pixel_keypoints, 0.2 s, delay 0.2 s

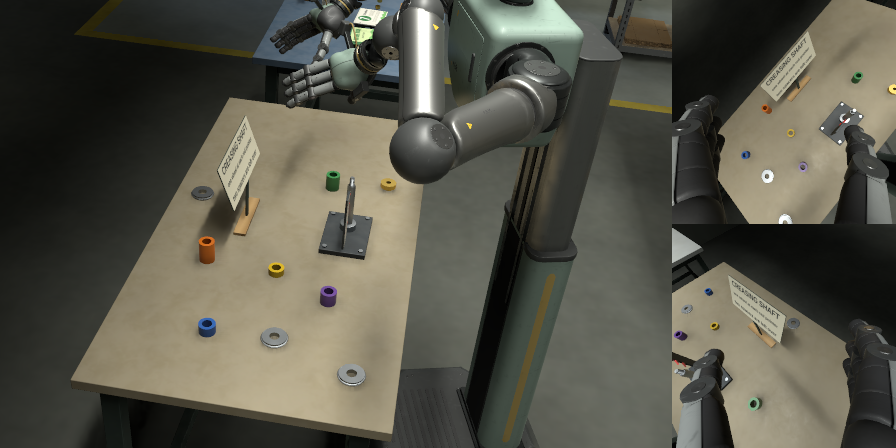R -94 -417 2059, -67 74 -8, -61 -49 63, 126, tips 0 -75 145, 23 74 147, 0 74 147, -23 74 147. L -26 -253 1656, -55 31 78, 82 0 58, 126, tips 0 76 145, 23 -74 147, 0 -74 147, -23 -74 147. Base. Camera 2065, 7 -81 -58

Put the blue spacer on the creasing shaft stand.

R493192495478262495444229495 L520270495516315495455307495 B498594555
